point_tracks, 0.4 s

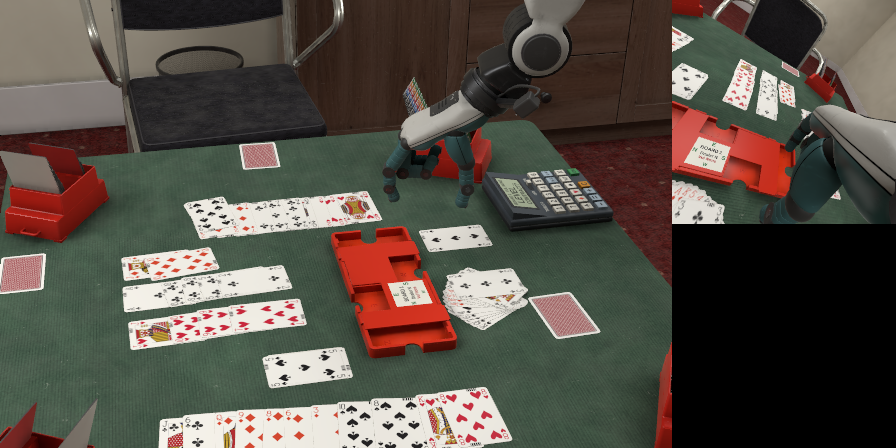R 114 -35 1321, -2 87 50, -100 -6 7, 47, tips 15 4 124, 15 88 123, 6 44 74, -10 40 66. Camera 735, 0 -87 -50
0: (432.7, 106.9, 1.261)
1: (452.9, 196.6, 1.319)
2: (399.5, 193.3, 1.324)
3: (0.015, 0.004, 0.124)
4: (0.015, 0.088, 0.123)
5: (0.006, 0.044, 0.074)
6: (-0.010, 0.040, 0.066)

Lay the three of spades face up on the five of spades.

0: (461.0, 99.8, 1.301)
1: (477.9, 184.0, 1.367)
2: (428.6, 187.7, 1.355)
3: (0.012, 0.005, 0.122)
4: (0.015, 0.089, 0.123)
